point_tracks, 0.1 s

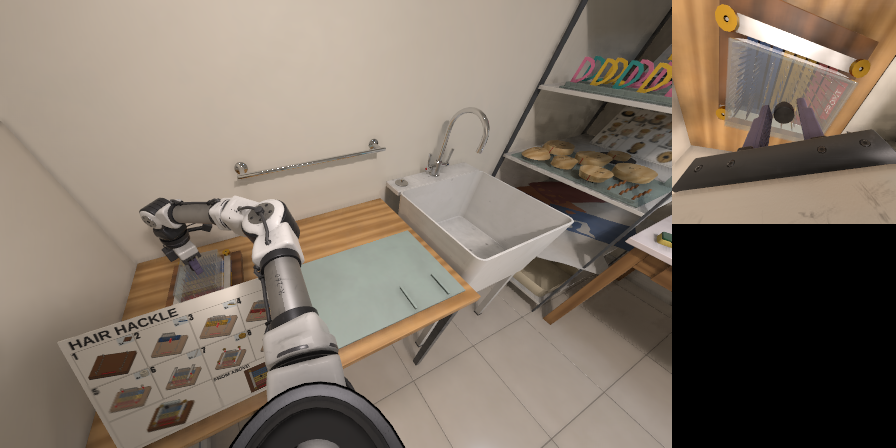R -460 140 732, -1 75 66, 77 42 -47, 36. Base. Camera 1473, 0 -75 -66
0: (177.5, 240.2, 0.652)
1: (190.3, 261.6, 0.745)
2: (198.4, 270.4, 0.718)
base: (0.000, 0.000, 0.000)

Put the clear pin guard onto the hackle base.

0: (174.5, 235.8, 0.641)
1: (188.0, 258.1, 0.733)
2: (196.1, 266.9, 0.706)
